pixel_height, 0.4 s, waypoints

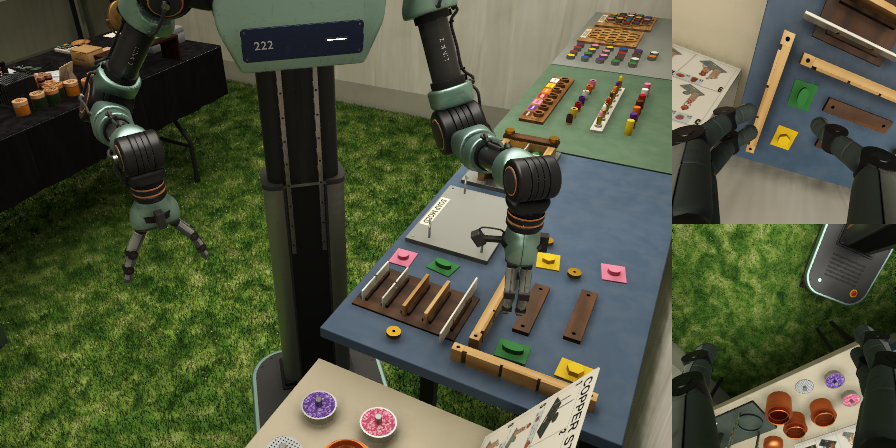R -353 689 938, 0 100 0, 85 0 53, 126, tips 0 -75 146, 12 74 147, -12 74 147. L 290 704 830, 0 100 -1, 23 1 97, 51, tips 0 34 145, 12 -33 147, -12 -33 147. Base. Camera 881, -2 55 84, 100 4 0

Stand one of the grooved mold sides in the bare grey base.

R165261192i500500500m500500500 L519337101497525501484t500488498i500510499m500510499 B500500500
